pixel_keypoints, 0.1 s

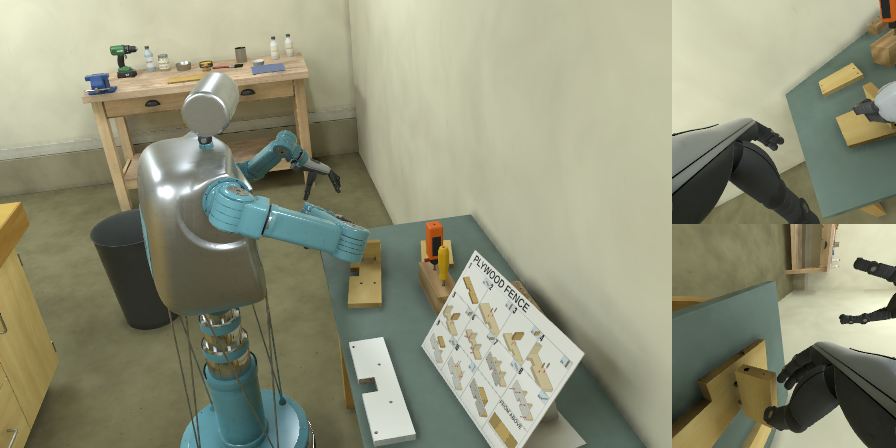R 67 48 1913, 78 55 29, -2 -44 90, 37, tips 15 21 124, 21 73 125, 4 72 125. L -48 -106 2030, 8 88 47, -92 25 -30, 96, tips 15 12 123, 21 -106 124, 4 -106 125. Base. Camera 1055, -8 -88 -47

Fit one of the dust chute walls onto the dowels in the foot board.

R495480491521523491520509496t501498500i500502500m500502500 L482404500 B500500500
